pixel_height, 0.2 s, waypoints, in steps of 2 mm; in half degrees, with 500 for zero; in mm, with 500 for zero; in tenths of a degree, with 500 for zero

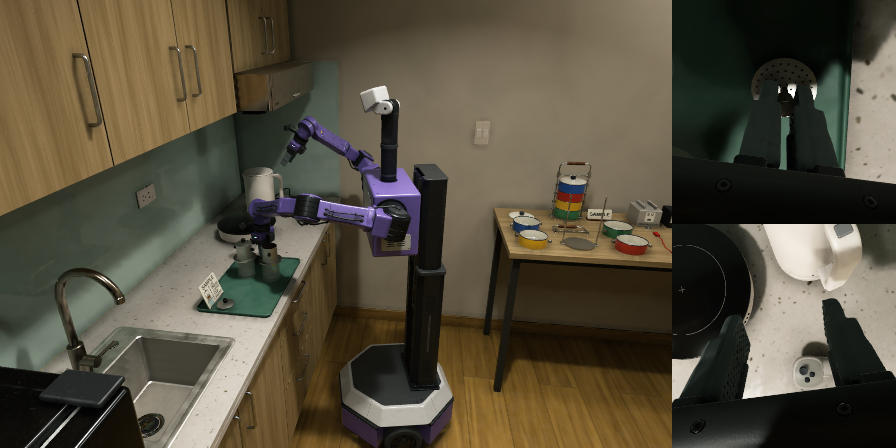R -249 572 2116, -54 82 19, 33 0 94, 55. L -311 849 1655, 0 100 0, 47 0 89, 12. Base. Camera 1705, -1 39 92, 100 2 0

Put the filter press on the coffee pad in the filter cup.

R286160566500500500500 L264251440500500500496 B500500500
